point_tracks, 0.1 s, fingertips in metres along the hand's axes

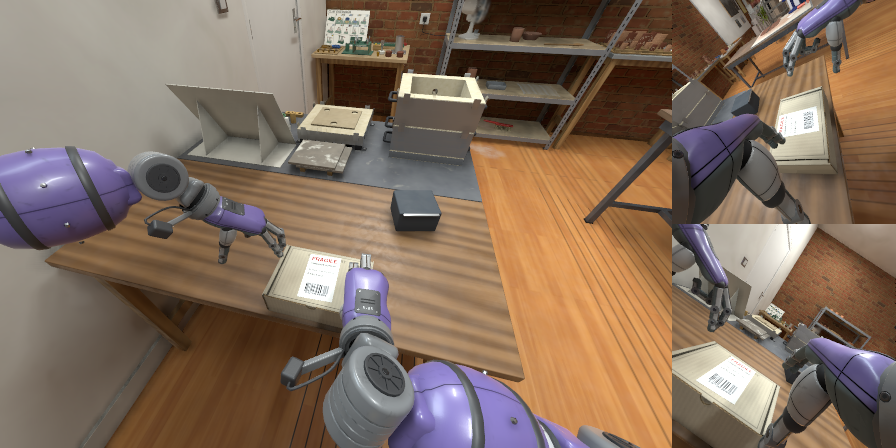R 35 130 466, 3 33 95, 14 -94 32, 96, tips 15 -10 124, 23 101 125, 6 103 125, -10 40 66. L -174 62 537, -7 72 69, -96 15 -24, 96, tips 15 11 123, 24 -102 125, 7 -105 126, -10 -40 66. Base. Head 14 45. Camera 1308, 0 -71 -71
0: (358.3, 289.6, 0.353)
1: (350.3, 329.5, 0.448)
2: (358.0, 263.3, 0.485)
3 thumb: (0.015, -0.010, 0.124)
4 index: (0.023, 0.101, 0.125)
5 middle: (0.006, 0.103, 0.125)
6 ring: (-0.010, 0.040, 0.066)
10: (240.2, 209.3, 0.454)
11: (221.3, 257.9, 0.523)
12: (279.4, 248.2, 0.551)
13 thumb: (0.015, 0.011, 0.123)
14 index: (0.024, -0.102, 0.125)
15 middle: (0.007, -0.105, 0.126)
16 ring: (-0.010, -0.040, 0.066)
base: (0.000, 0.000, 0.000)
head: (0.236, 0.784)

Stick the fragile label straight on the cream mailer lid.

0: (398.4, 277.7, 0.330)
1: (383.6, 325.2, 0.422)
2: (384.3, 255.8, 0.463)
3 thumb: (0.015, -0.012, 0.123)
4 index: (0.024, 0.106, 0.125)
5 middle: (0.007, 0.106, 0.125)
6 ring: (-0.010, 0.041, 0.065)
10: (210.2, 199.4, 0.444)
11: (194.7, 250.4, 0.512)
12: (255.3, 240.9, 0.541)
13 thumb: (0.015, 0.012, 0.123)
14 index: (0.024, -0.106, 0.125)
15 middle: (0.007, -0.106, 0.125)
16 ring: (-0.010, -0.040, 0.065)
